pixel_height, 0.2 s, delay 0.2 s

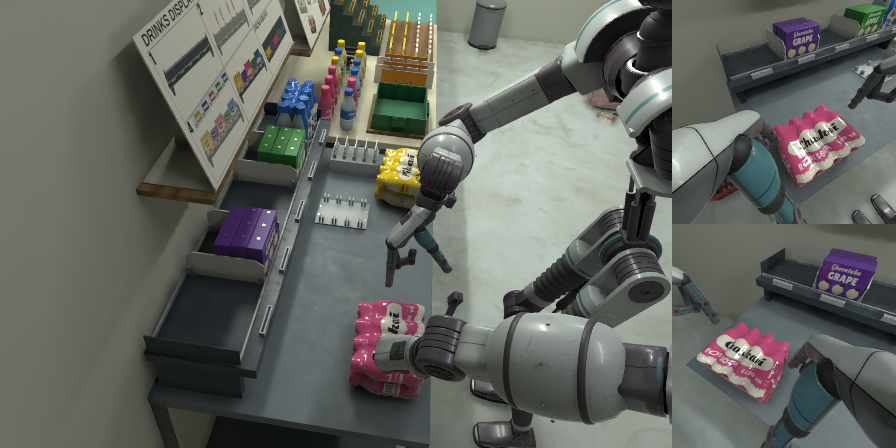R 242 931 869, 34 86 -37, -94 34 -6, 85, tips 21 -14 152, 21 130 153, 8 54 93. L 201 918 606, 41 87 27, 89 -33 -30, 85, tips 21 14 152, 22 -130 153, 8 -54 93. Base. Camera 1089, 3 67 74, 100 -5 0

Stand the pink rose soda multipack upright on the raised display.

R416274158500500500499t500500500i500500500m500500499 L413376158500501498499t500499500i500500500m500500500 B500500500
